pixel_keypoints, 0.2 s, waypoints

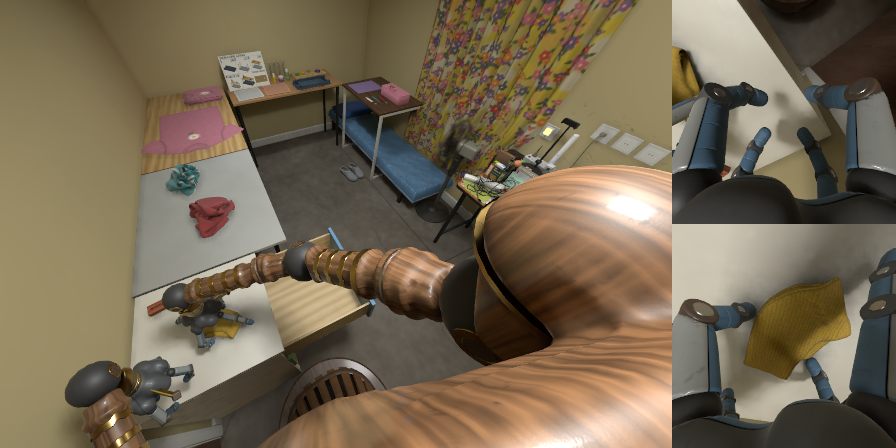R -478 398 901, 0 62 78, 0 78 -62, 112, tips 0 -65 179, 140 0 163, 0 67 179, -146 0 157. L -517 514 702, 0 62 79, 56 65 -51, 76, tips 0 53 177, 44 0 176, 0 -43 176, -43 0 176. Base. Camera 1754, 0 -62 -79

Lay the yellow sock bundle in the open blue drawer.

R367632501386623497376670506t500505500i506500494m500496500r500500501 L310740500338769496333718503t500503502i511500503m500488503r488500503 B500500500
